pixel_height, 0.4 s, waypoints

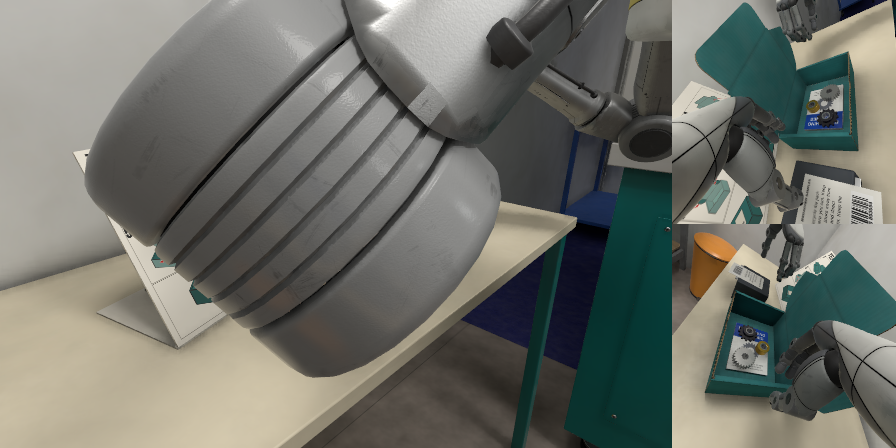R 211 203 872, -1 100 0, -89 -1 -46, 26, tips 15 31 134, 25 72 135, 6 74 135, -11 74 132. L 3 204 592, 0 100 0, -6 0 -100, 81, tips 11 -6 134, 25 -111 135, 6 -97 136, -11 -97 131. Base. Camera 372, 0 36 93, 100 1 0

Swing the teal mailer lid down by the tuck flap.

R437164168500500499503t500497501i500502501m500499500r500500500 L338210168500500500495t501499500i500506501m500502500r499502500 B500500500
